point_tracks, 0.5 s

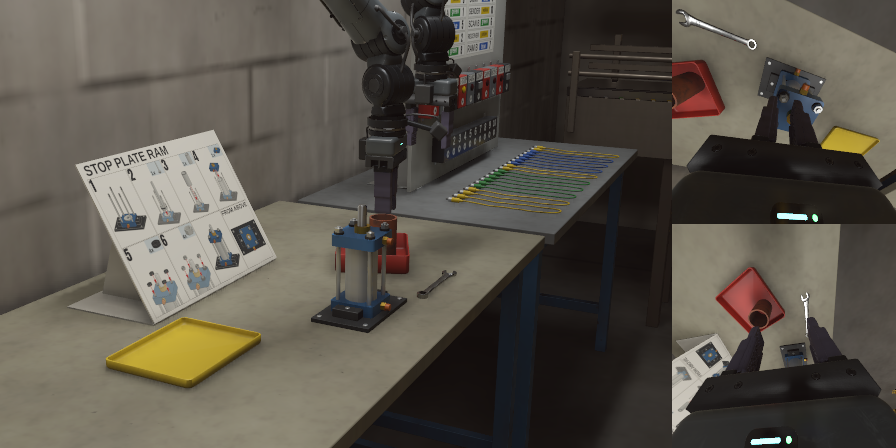R 185 -167 1755, -1 96 27, 90 13 -43, 62. L 86 -34 1529, -1 96 26, -31 25 -92, 20. Base. Camera 564, 1 -96 -26
0: (430.1, 78.8, 1.723)
1: (408.6, 137.6, 1.772)
2: (447.0, 141.2, 1.737)
10: (386.0, 134.8, 1.497)
11: (381.4, 205.9, 1.511)
12: (387.5, 200.6, 1.548)
base: (0.000, 0.000, 0.000)

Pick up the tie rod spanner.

0: (435.9, 140.4, 1.685)
1: (420.5, 199.6, 1.728)
2: (446.4, 202.9, 1.705)
10: (368.7, 117.2, 1.438)
11: (369.8, 191.5, 1.450)
12: (365.0, 186.2, 1.488)
